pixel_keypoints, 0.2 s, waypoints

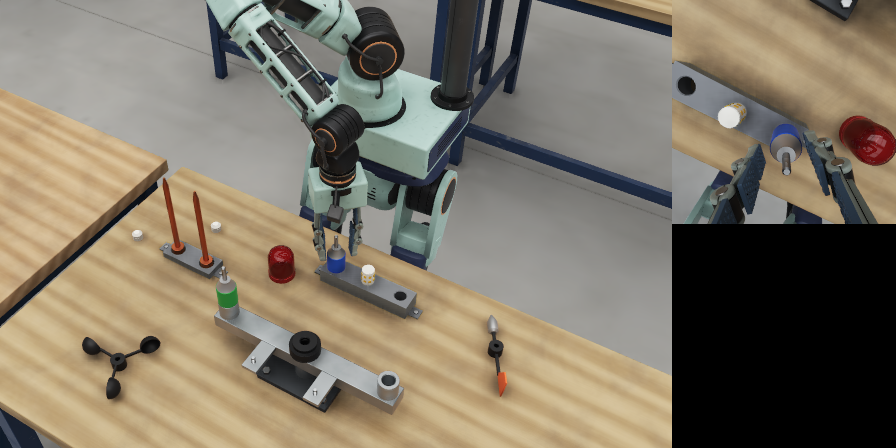R 3 43 1491, 0 70 71, -98 15 -15, 47. Base. Camera 1173, 0 -71 -71

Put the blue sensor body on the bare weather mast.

R501477511518540510483548510 B500500500
